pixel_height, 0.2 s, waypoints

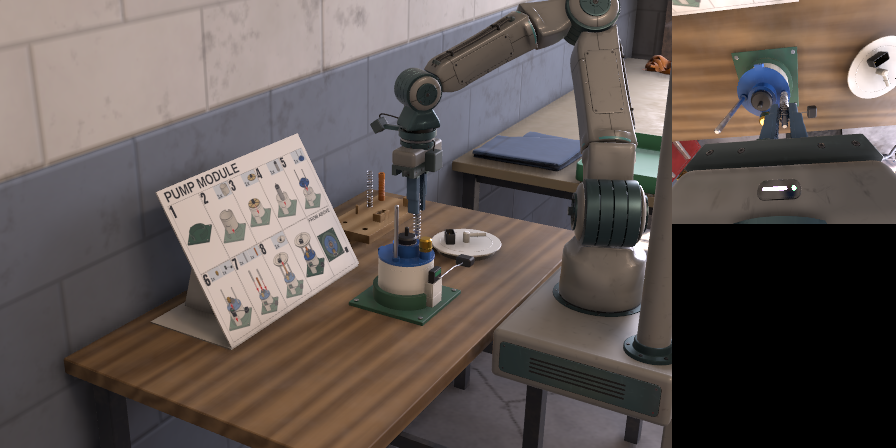R 147 626 1651, 1 100 0, 55 -1 84, 14. Base. Camera 808, 0 37 93, 100 1 0

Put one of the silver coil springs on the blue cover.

R416204181500500500513 B500500500
